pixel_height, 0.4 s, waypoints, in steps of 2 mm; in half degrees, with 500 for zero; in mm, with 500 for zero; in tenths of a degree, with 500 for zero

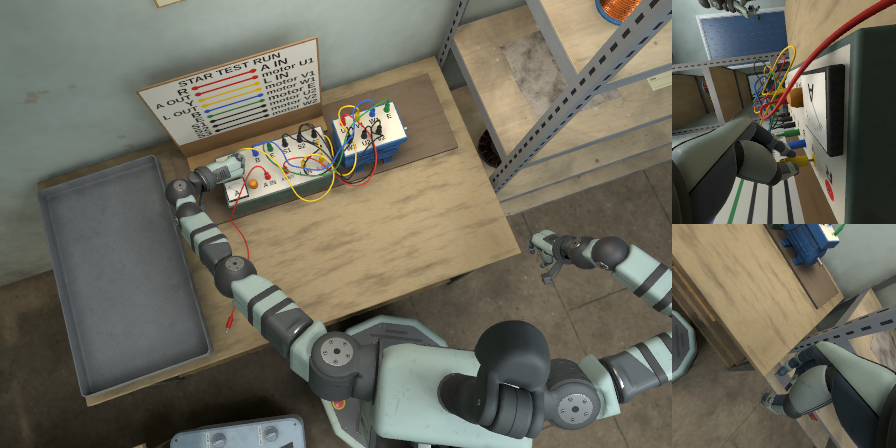R 498 1296 231, 13 94 -30, -40 33 86, 17, tips 13 18 104, 13 60 105, 5 36 63, -8 34 56. L -262 1324 505, 13 65 75, -97 24 -5, 0, tips 8 -29 105, 15 -46 106, 5 -38 53, -8 -36 47. Base. Camera 2268, 0 97 24, 100 0 0

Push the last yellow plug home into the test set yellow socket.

R537256486500500500501t500500500i500500500m501500500r500500500 L237157470500500500501t507477491i503523489m500500500r500500500 B500500500
